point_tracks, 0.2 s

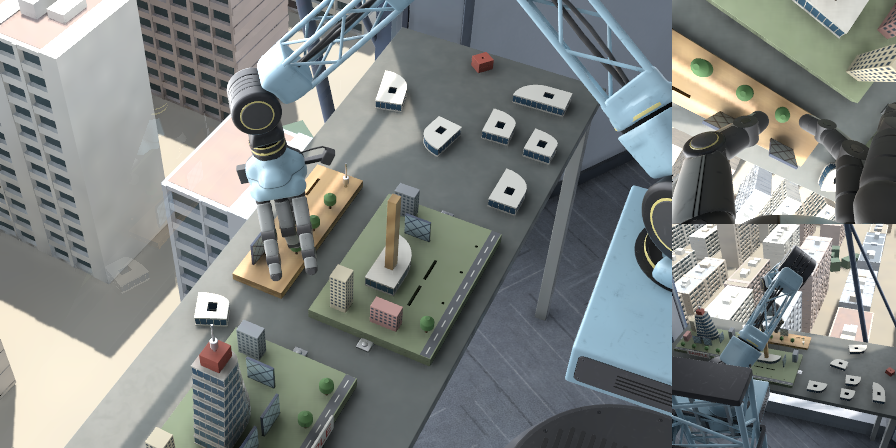R -72 3 1909, 21 72 66, 3 68 -74, 38, tips 0 -32 176, 30 122 160, 0 30 178, -30 123 159. Base. Camera 1466, 0 -69 -72
0: (277.3, 174.0, 1.829)
1: (294.0, 213.9, 1.930)
2: (294.0, 236.1, 1.888)
3: (0.000, -0.032, 0.176)
4: (0.030, 0.122, 0.160)
5: (0.000, 0.030, 0.178)
6: (-0.030, 0.123, 0.159)
base: (0.000, 0.000, 0.000)

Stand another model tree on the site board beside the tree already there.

0: (277.2, 174.8, 1.829)
1: (294.0, 214.3, 1.931)
2: (293.9, 236.7, 1.888)
3: (0.000, -0.031, 0.176)
4: (0.030, 0.125, 0.156)
5: (0.000, 0.029, 0.178)
6: (-0.030, 0.125, 0.157)
